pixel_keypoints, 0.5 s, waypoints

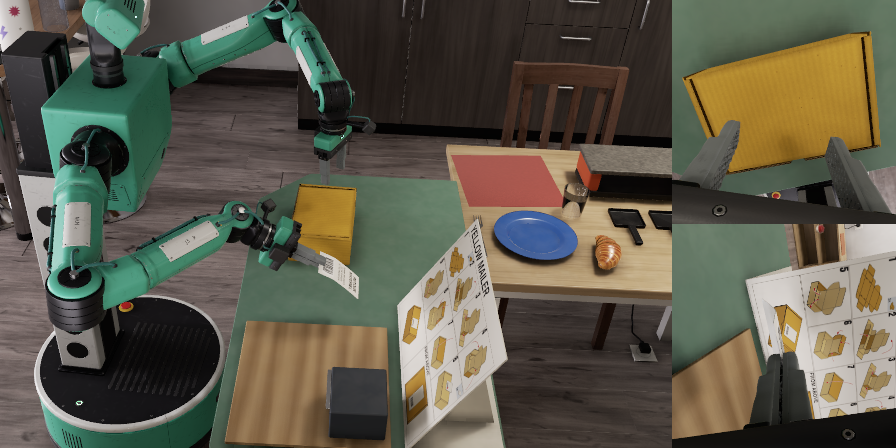R -37 82 1675, 87 42 27, 49 -70 -52, 0. L -7 -131 1909, -1 80 60, -47 53 -71, 70. Base. Camera 1208, 4 -81 -58

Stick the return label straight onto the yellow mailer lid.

R433448597476483592481471591 L511351500506429497510401502 B500500500
